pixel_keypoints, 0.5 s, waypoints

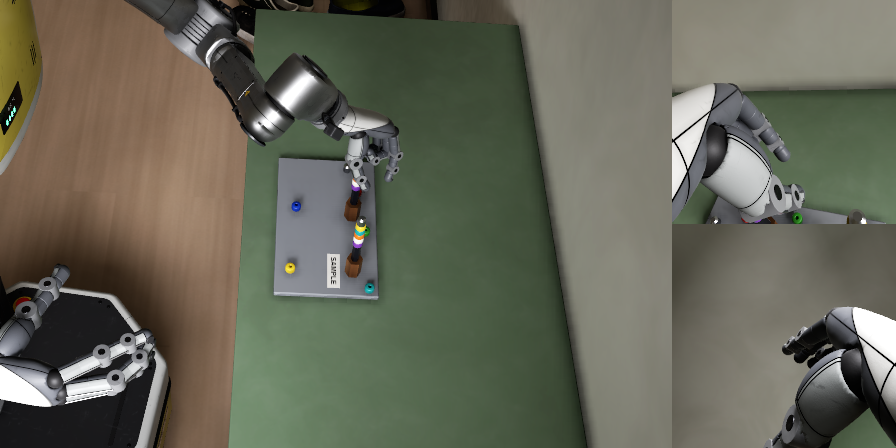R -241 85 1015, 64 -63 44, 77 57 -29, 104, tips 9 -10 133, 25 112 135, 7 113 135, -11 113 131. L 66 -74 1625, 10 81 58, -86 37 -36, 15, tips 15 -29 134, 16 -73 136, 7 -47 80, -11 -44 71. Base. Camera 1444, 9 -59 -80

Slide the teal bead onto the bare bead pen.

R171748500222571500306680500 L561446470543522487560516484t499500500i500500500m500500500r500500500 B500500500
